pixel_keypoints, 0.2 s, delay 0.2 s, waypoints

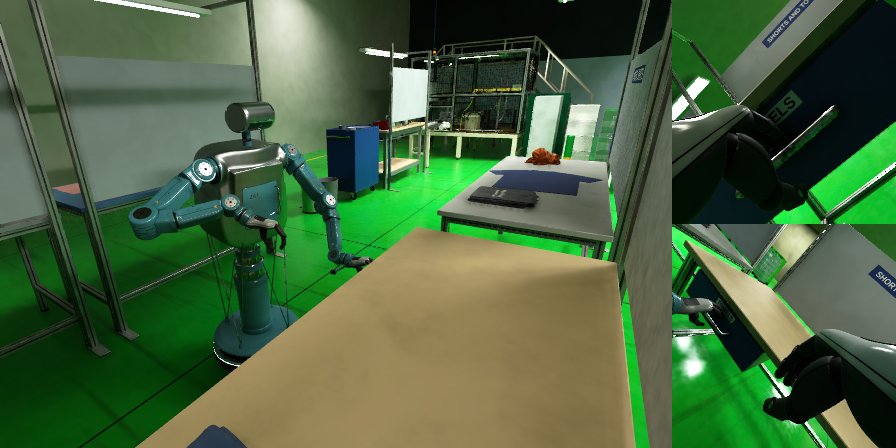R -219 82 1340, 33 91 25, 92 -24 -31, 28, tips 15 25 125, 21 68 125, 4 68 126. L 174 233 1561, 65 73 -21, -50 62 61, 43, tips 13 -14 123, 22 -73 125, 4 -71 124. Base. Camera 1435, -3 -94 -34

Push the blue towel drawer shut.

R428487500434535501447529498t500499500i500501500m500500500 L521546499535584501544570496t501497501i498487499m503481502 B500500499
